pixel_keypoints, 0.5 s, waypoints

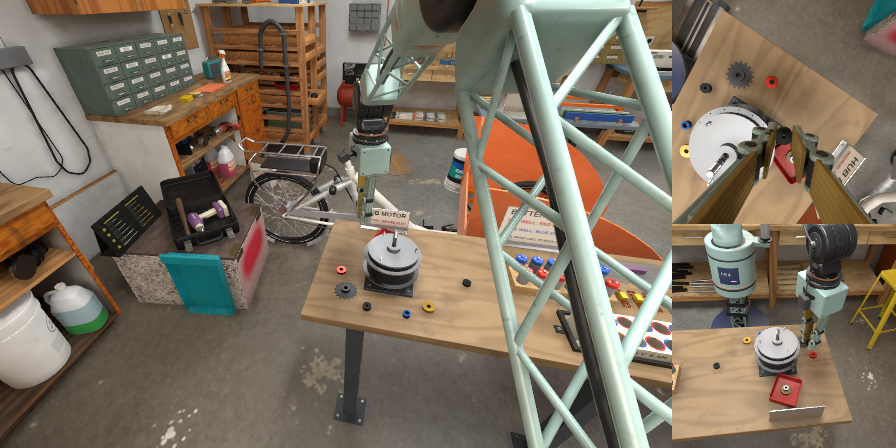R 87 -31 934, 0 79 61, -21 -59 78, 23. Base. Camera 732, 0 -80 -60

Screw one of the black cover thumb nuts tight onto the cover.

R550441492549495506543491481 B500500500
